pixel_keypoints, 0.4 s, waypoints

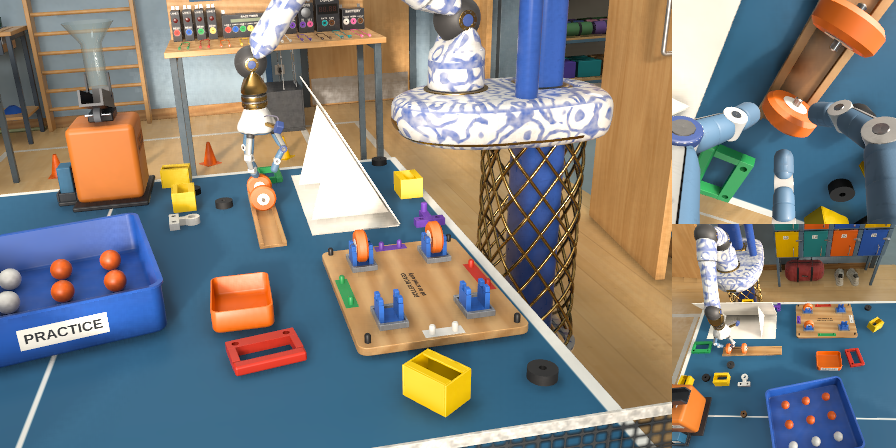R -180 -135 1659, 5 92 39, -98 12 -15, 45, tips 0 -31 147, 26 15 147, -27 15 147. Base. Camera 566, -5 -93 -37

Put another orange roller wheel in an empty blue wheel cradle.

R421355505437426504413429505t500499500i500500500m500500500 B500500500
